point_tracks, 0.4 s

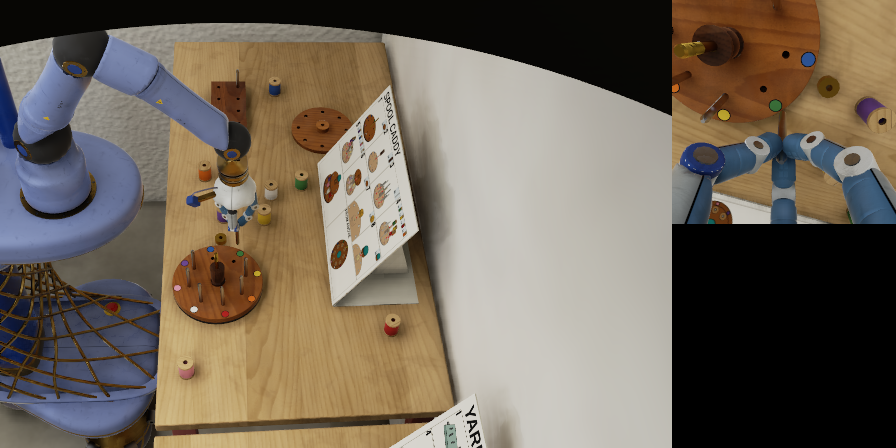R -214 -4 1767, -6 62 78, 5 -78 62, 2, tips 0 -10 146, 6 4 146, -9 5 146. Base. Camera 1512, 7 -62 -78
0: (233.2, 184.8, 1.673)
1: (234.5, 225.4, 1.760)
2: (235.8, 217.2, 1.774)
3: (0.000, -0.010, 0.146)
4: (0.006, 0.004, 0.146)
5: (-0.009, 0.005, 0.146)
base: (0.000, 0.000, 0.000)

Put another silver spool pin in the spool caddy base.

0: (229.8, 199.6, 1.664)
1: (230.9, 239.4, 1.751)
2: (232.1, 232.0, 1.763)
3: (0.000, 0.000, 0.141)
4: (-0.006, -0.003, 0.138)
5: (0.005, -0.003, 0.138)
